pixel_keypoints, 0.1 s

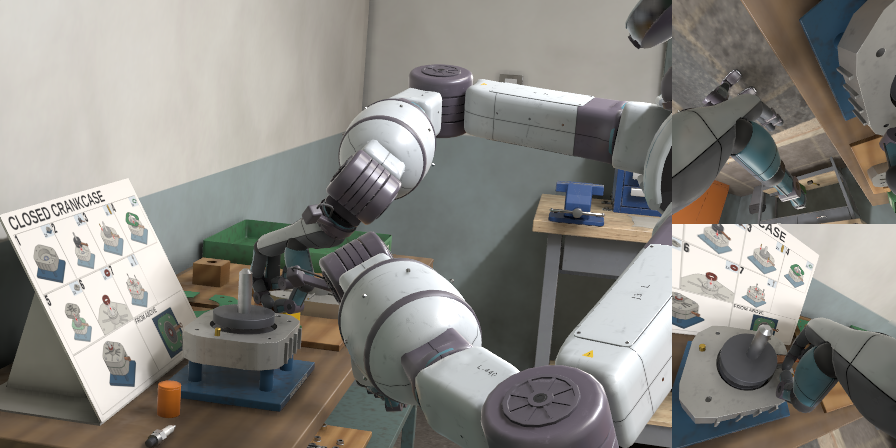R -93 134 1639, -16 97 19, -72 -25 65, 0, tips 24 47 133, 27 69 136, 9 55 80. L 76 181 1583, 26 1 97, -6 -100 3, 119, tips 21 14 152, 30 -130 154, 6 -130 154. Base. Camera 1380, 7 -98 -17

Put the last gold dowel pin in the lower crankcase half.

R457513506446629499435621501t501504499i501496498m500500500 L531693500t500500500i500500500m500500500 B500500500
